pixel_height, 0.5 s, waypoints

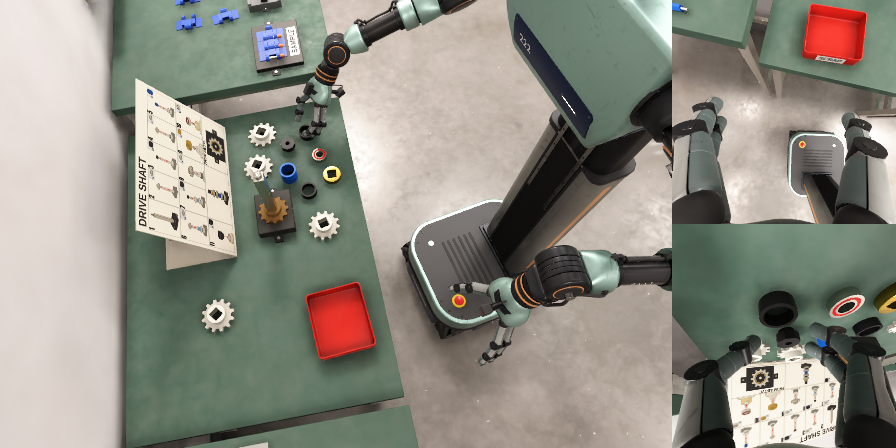R -170 1103 783, -46 80 -40, 51 -13 -85, 51, tips 0 -35 145, 12 35 147, -12 31 146. L 204 951 182, -47 87 -17, -34 0 94, 126, tips 0 75 145, 12 -74 147, -12 -74 147. Base. Camera 1155, -7 92 39, 100 7 0

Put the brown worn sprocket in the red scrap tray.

R295146078500487499503t500499500i500500500m500503500 L470322203500500500500 B500500500
